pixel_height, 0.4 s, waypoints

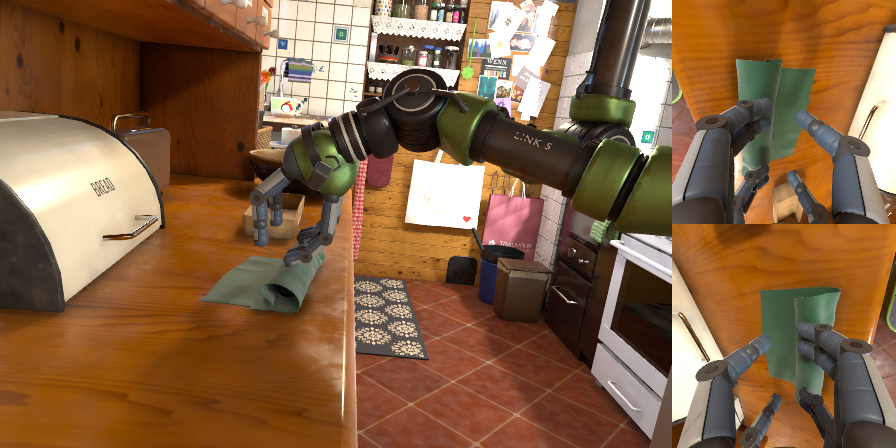R -47 182 728, -39 92 3, 92 39 -7, 27, tips 0 -23 145, 12 22 147, -12 22 146. L -55 182 622, -39 92 3, -92 -39 8, 26, tips 0 22 146, 12 -21 147, -12 -21 147. Base. Camera 253, 2 23 97, 100 -9 0

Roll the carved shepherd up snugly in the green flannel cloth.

R293225069500504505487t500504500i500497500m500496500 L278245069501503504488t500497499i500504500m500504500 B500500500
